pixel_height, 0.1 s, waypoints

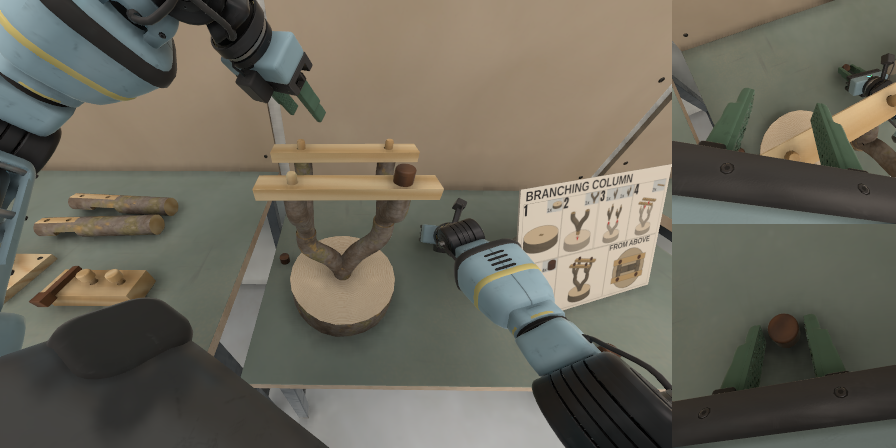R 298 486 493, 14 67 73, 98 0 -18, 37. L -55 111 418, 40 74 54, 80 0 -60, 54. Base. Head 29 42. Camera 504, 0 67 74, 100 0 0

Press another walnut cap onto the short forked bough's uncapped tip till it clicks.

R431233018499500499463 L303108393500500500500 B500500500 E499500
